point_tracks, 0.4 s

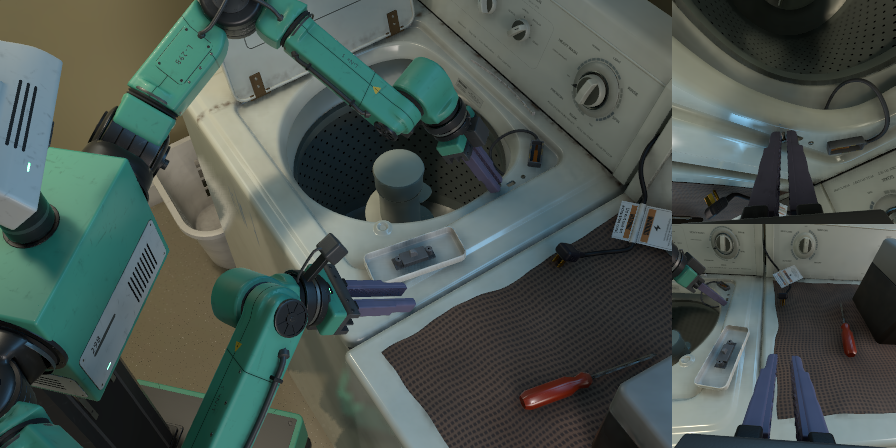R 84 95 990, 80 4 60, 40 71 -58, 15. L 257 -69 1245, 57 58 58, 31 -81 50, 6. Camera 979, -9 -60 -80
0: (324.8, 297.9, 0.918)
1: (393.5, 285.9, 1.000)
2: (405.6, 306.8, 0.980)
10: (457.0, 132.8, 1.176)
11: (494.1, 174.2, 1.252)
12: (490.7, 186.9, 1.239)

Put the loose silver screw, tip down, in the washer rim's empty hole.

0: (324.8, 297.5, 0.918)
1: (393.4, 285.6, 1.000)
2: (405.6, 306.4, 0.980)
10: (457.6, 133.6, 1.177)
11: (495.3, 171.5, 1.257)
12: (489.8, 191.4, 1.236)
